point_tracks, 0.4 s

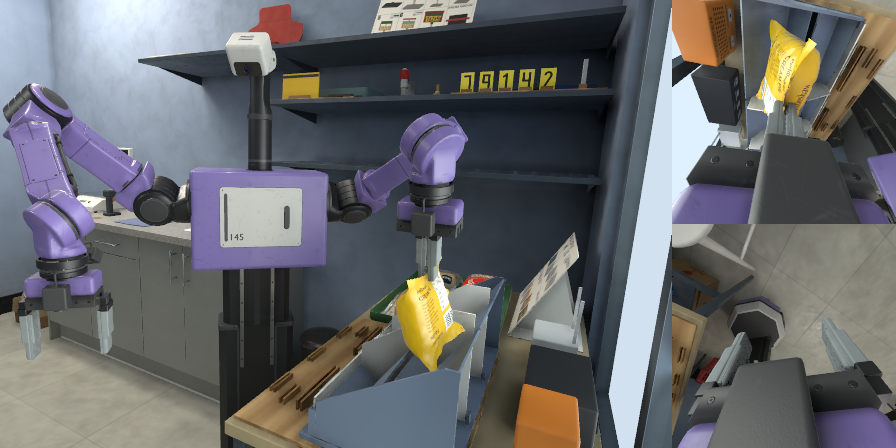R -434 200 676, -3 98 17, -97 1 -24, 94. L 154 79 691, 5 94 32, -88 -11 46, 5. Base. Camera 1359, 3 -98 -17
0: (63.6, 274.4, 0.656)
1: (108.1, 342.3, 0.690)
2: (29.5, 348.2, 0.662)
10: (429.1, 200.9, 0.652)
11: (420.0, 268.8, 0.697)
12: (434.7, 271.3, 0.685)
base: (0.000, 0.000, 0.000)

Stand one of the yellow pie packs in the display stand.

0: (63.5, 274.5, 0.656)
1: (108.0, 342.3, 0.690)
2: (29.3, 348.2, 0.662)
10: (426.5, 208.2, 0.664)
11: (414.8, 276.2, 0.701)
12: (426.5, 278.4, 0.693)
